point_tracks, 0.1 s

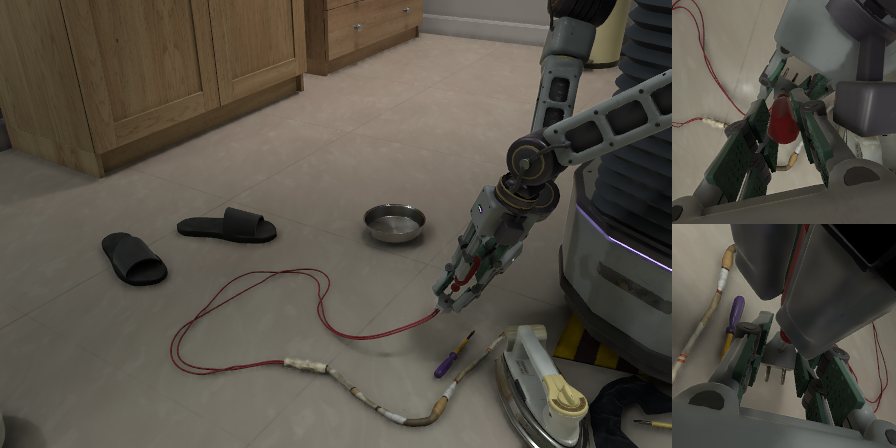R 206 125 1101, -68 73 -6, -70 -61 37, 33. L 228 68 1039, -29 72 63, 95 16 25, 25. Camera 756, -2 -87 -49
0: (494.6, 243.6, 1.109)
1: (461.9, 303.0, 1.091)
2: (438.9, 283.5, 1.111)
10: (503.4, 211.1, 0.964)
11: (482.3, 265.3, 1.045)
12: (458.5, 261.3, 1.034)

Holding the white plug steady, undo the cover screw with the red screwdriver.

0: (495.0, 243.7, 1.109)
1: (455.2, 297.0, 1.098)
2: (446.2, 289.4, 1.105)
10: (502.9, 210.8, 0.964)
11: (474.3, 262.2, 1.044)
12: (465.4, 263.7, 1.034)
